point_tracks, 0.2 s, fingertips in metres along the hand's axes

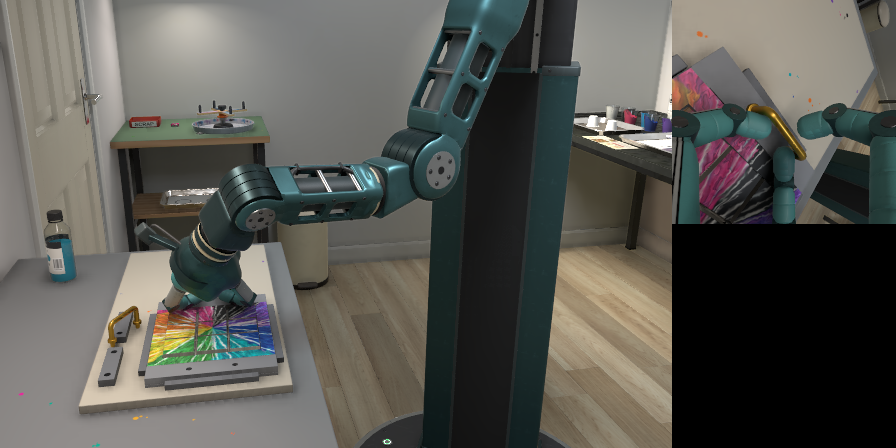R -186 99 967, -12 41 90, 80 -50 33, 25, tips 0 -20 137, 18 10 136, -18 11 137. Base. Camera 1150, -1 -95 -32
0: (205.0, 260.5, 0.859)
1: (197.1, 297.7, 0.960)
2: (223.2, 281.6, 0.975)
3 thumb: (0.000, -0.020, 0.137)
4 index: (0.018, 0.010, 0.136)
5 middle: (-0.018, 0.011, 0.137)
base: (0.000, 0.000, 0.000)

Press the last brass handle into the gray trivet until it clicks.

0: (205.5, 259.6, 0.856)
1: (197.7, 297.0, 0.957)
2: (223.5, 281.0, 0.972)
5 middle: (-0.018, 0.011, 0.136)
